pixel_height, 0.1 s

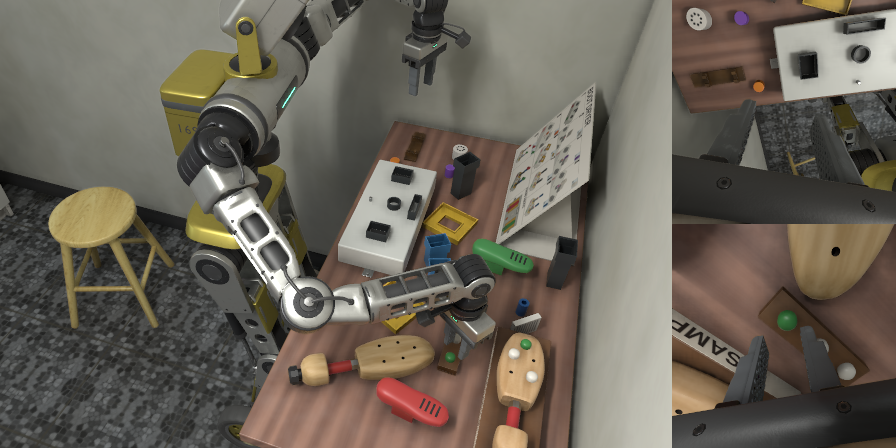R 231 972 647, 1 100 0, -56 0 83, 31. L 195 723 1201, 0 100 0, -65 0 -76, 50. Base. Camera 1037, 0 70 71, 100 1 0

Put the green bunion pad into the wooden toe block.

R454350044 L420084313 B500500500
